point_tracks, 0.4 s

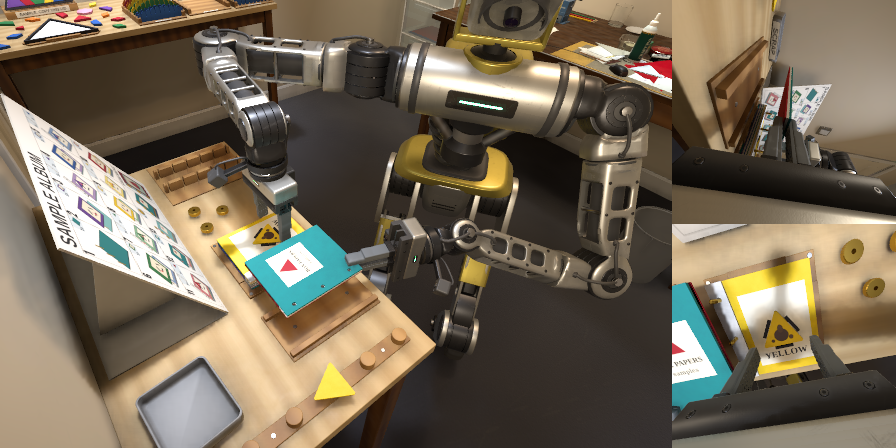R -120 -4 746, -4 71 70, -62 -57 54, 70. L 28 66 667, -95 20 -25, 3 -71 -70, 7. Base. Camera 582, 4 -71 -70
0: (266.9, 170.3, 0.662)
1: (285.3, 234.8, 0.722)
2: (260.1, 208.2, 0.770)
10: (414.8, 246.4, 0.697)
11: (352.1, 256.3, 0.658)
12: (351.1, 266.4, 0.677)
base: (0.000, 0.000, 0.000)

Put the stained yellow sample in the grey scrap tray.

0: (267.7, 179.4, 0.675)
1: (285.5, 242.1, 0.734)
2: (261.0, 215.4, 0.783)
10: (414.8, 246.5, 0.697)
11: (352.0, 257.5, 0.660)
12: (351.2, 265.1, 0.674)
